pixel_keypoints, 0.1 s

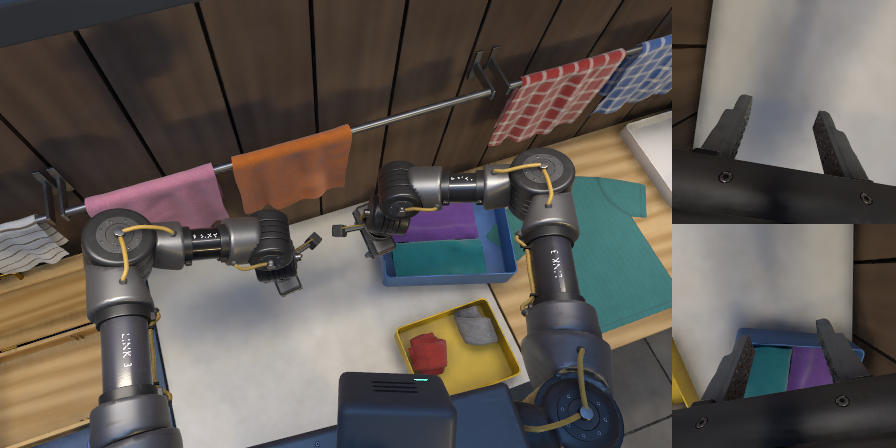R 65 38 1157, -17 26 95, -40 -90 18, 58. L -112 109 1122, -1 20 98, 41 90 -18, 58. Camera 1284, 0 -42 -91

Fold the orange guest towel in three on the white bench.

R524502500521546500505501499 L431569495444601496430555495
